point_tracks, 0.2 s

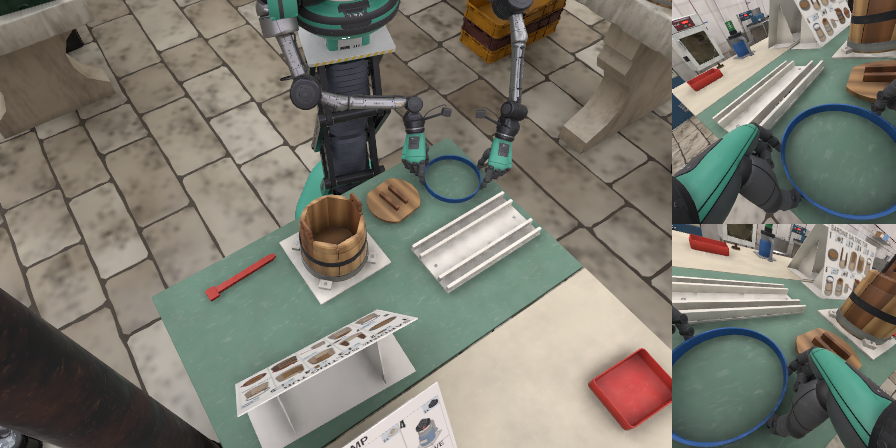R 288 -168 1613, 35 58 74, -27 81 -52, 42, tips 12 9 124, 12 87 125, 6 44 73, -10 40 65, -21 40 58. L 457 -153 1594, -30 51 81, 3 -84 54, 40, tips 13 -11 124, 12 -87 125, 6 -44 68, -10 -41 60, -22 -40 55. Base. Camera 1287, -3 -54 -84
0: (416.1, 144.8, 1.525)
1: (426.2, 163.6, 1.629)
2: (422.8, 178.1, 1.597)
3: (0.012, 0.009, 0.124)
4: (0.012, 0.087, 0.125)
5: (0.006, 0.044, 0.073)
6: (-0.010, 0.040, 0.065)
7: (-0.021, 0.040, 0.058)
10: (499.9, 151.2, 1.497)
11: (477.6, 167.7, 1.610)
12: (480.0, 182.4, 1.577)
13: (0.013, -0.011, 0.124)
14: (0.012, -0.087, 0.125)
15: (0.006, -0.044, 0.068)
16: (-0.010, -0.041, 0.060)
17: (-0.022, -0.040, 0.055)
base: (0.000, 0.000, 0.000)

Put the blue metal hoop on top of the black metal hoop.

0: (417.5, 144.2, 1.523)
1: (427.8, 163.0, 1.627)
2: (424.7, 177.2, 1.596)
3: (0.015, 0.009, 0.124)
4: (0.015, 0.083, 0.126)
5: (0.006, 0.044, 0.072)
10: (497.7, 151.5, 1.498)
11: (475.3, 167.9, 1.610)
12: (477.3, 182.1, 1.579)
13: (0.016, -0.011, 0.125)
14: (0.016, -0.083, 0.126)
15: (0.006, -0.043, 0.071)
16: (-0.010, -0.041, 0.063)
17: (-0.021, -0.039, 0.057)
